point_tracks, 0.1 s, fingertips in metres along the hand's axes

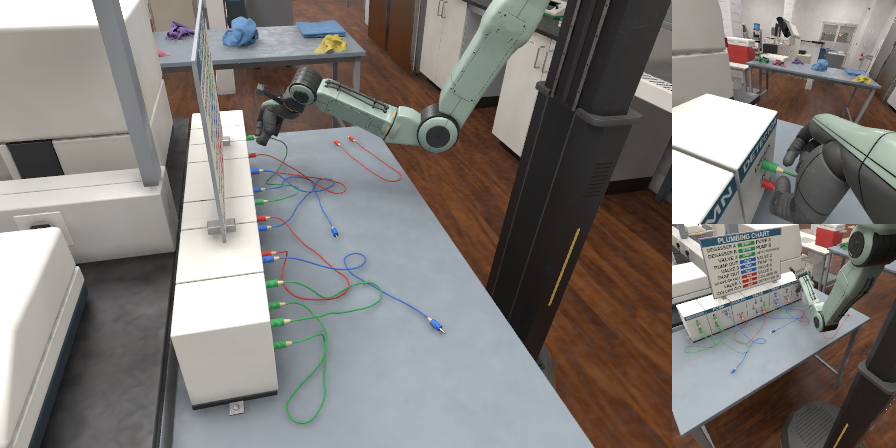R -224 -239 1319, -47 77 43, -21 -57 79, 7, tips 22 38 129, 24 75 131, 8 53 88, -13 49 79. Base. Camera 680, 0 -81 -58
0: (274.2, 103.0, 1.267)
1: (257.6, 141.9, 1.308)
2: (256.8, 137.8, 1.330)
3 thumb: (0.022, 0.038, 0.129)
4 index: (0.024, 0.075, 0.131)
5 middle: (0.008, 0.053, 0.088)
6 ring: (-0.013, 0.049, 0.079)
base: (0.000, 0.000, 0.000)

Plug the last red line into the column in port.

0: (275.6, 100.8, 1.264)
1: (258.8, 139.9, 1.306)
2: (258.0, 135.8, 1.327)
3 thumb: (0.022, 0.037, 0.129)
4 index: (0.024, 0.075, 0.130)
5 middle: (0.008, 0.053, 0.090)
